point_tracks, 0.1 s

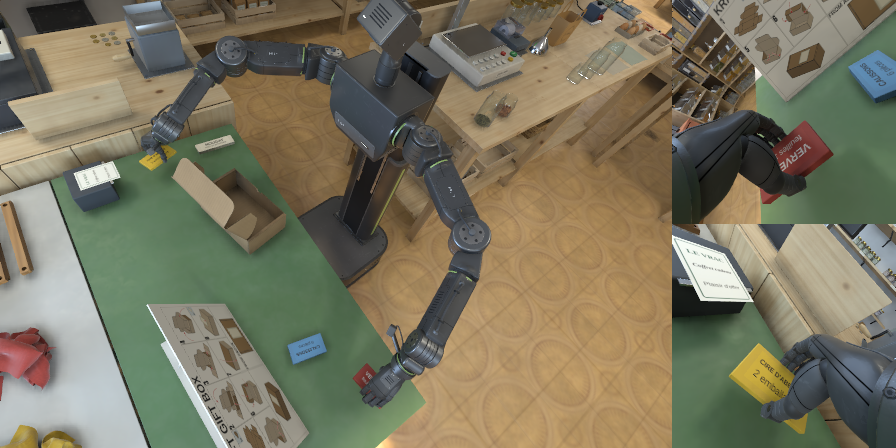R -612 -235 1176, -16 52 84, -85 -51 15, 51, tips 12 5 105, 18 68 105, 3 68 105, -11 68 102, -23 65 92. L 96 420 905, -16 52 84, 72 -52 46, 50, tips 13 -8 104, 18 -70 105, 3 -71 105, -11 -70 102, -23 -67 92. Base. Camera 1036, 16 -52 -84
0: (144.7, 127.6, 1.075)
1: (163.5, 159.1, 1.170)
2: (147.4, 149.2, 1.181)
3: (0.012, 0.005, 0.105)
4: (0.018, 0.068, 0.105)
5: (0.003, 0.068, 0.105)
6: (-0.011, 0.068, 0.102)
7: (-0.023, 0.065, 0.092)
10: (384.7, 376.9, 0.804)
11: (380.5, 373.7, 0.921)
12: (362.7, 393.5, 0.888)
13: (0.013, -0.008, 0.104)
14: (0.018, -0.070, 0.105)
15: (0.003, -0.071, 0.105)
16: (-0.011, -0.070, 0.102)
17: (-0.023, -0.067, 0.092)
base: (0.000, 0.000, 0.000)

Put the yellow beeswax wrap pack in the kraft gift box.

0: (155.8, 122.4, 1.068)
1: (172.8, 152.9, 1.166)
2: (158.5, 146.0, 1.172)
3: (0.013, 0.017, 0.105)
4: (0.017, 0.062, 0.105)
5: (0.003, 0.065, 0.105)
6: (-0.011, 0.066, 0.102)
10: (384.8, 377.0, 0.804)
11: (378.7, 375.8, 0.917)
12: (364.6, 391.4, 0.892)
13: (0.013, -0.020, 0.104)
14: (0.017, -0.064, 0.105)
15: (0.003, -0.068, 0.104)
16: (-0.011, -0.068, 0.102)
